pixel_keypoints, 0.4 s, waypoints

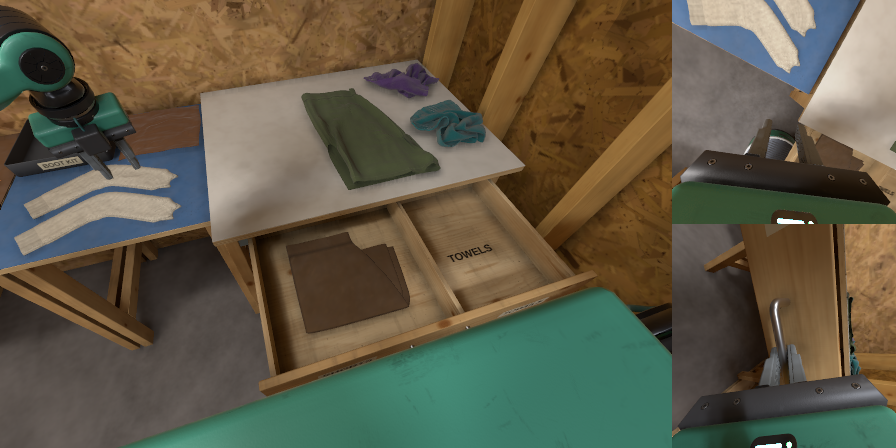R 244 278 664, -40 -40 82, -13 -86 -49, 12. L -383 -102 532, -10 48 87, 82 -45 34, 35. Base. Head -17 53. Camera 735, 0 -60 -80

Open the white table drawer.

R663779466615708468616699476 L240332500301404500268422501 B500500501 E500500
